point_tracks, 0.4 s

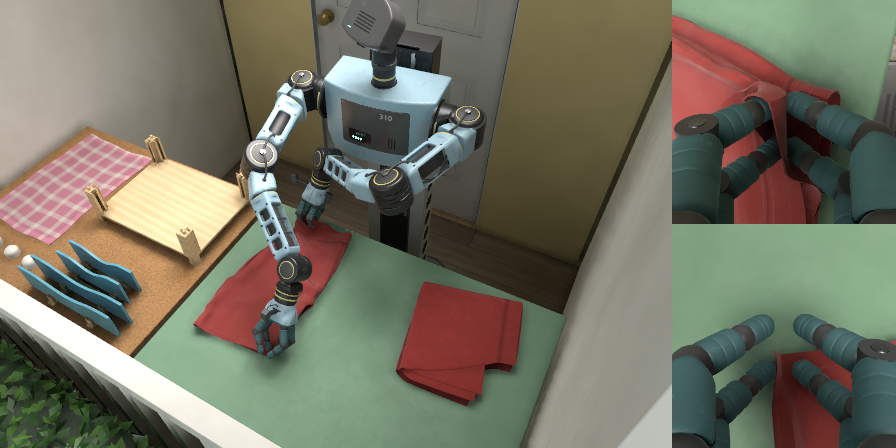R -168 318 1401, -30 94 18, -86 -34 38, 12, tips 19 -14 131, 19 14 131, -19 14 131, -19 -14 131. L -88 -12 1692, -30 78 55, 43 -40 81, 0, tips 19 7 128, 19 -7 129, -19 -6 129, -19 7 129. Base. Camera 1282, -6 -67 -74
0: (282.2, 305.2, 1.380)
1: (274.0, 350.9, 1.395)
2: (263.9, 345.6, 1.407)
3: (0.019, -0.014, 0.131)
4: (0.019, 0.014, 0.131)
5: (-0.019, 0.014, 0.131)
6: (-0.019, -0.014, 0.131)
10: (317.1, 187.2, 1.627)
11: (307.7, 217.9, 1.700)
12: (304.6, 220.5, 1.684)
13: (0.019, 0.007, 0.128)
14: (0.019, -0.007, 0.129)
15: (-0.019, -0.006, 0.129)
16: (-0.019, 0.007, 0.129)
base: (0.000, 0.000, 0.000)

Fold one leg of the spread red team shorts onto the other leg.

0: (281.7, 303.7, 1.374)
1: (275.4, 350.6, 1.387)
2: (261.5, 343.3, 1.404)
3: (0.019, -0.020, 0.131)
4: (0.019, 0.020, 0.131)
5: (-0.019, 0.020, 0.131)
6: (-0.019, -0.020, 0.131)
10: (317.1, 187.1, 1.627)
11: (307.7, 217.9, 1.700)
12: (304.6, 220.5, 1.684)
13: (0.019, -0.010, 0.119)
14: (0.019, 0.021, 0.110)
15: (-0.019, 0.021, 0.110)
16: (-0.019, -0.021, 0.111)
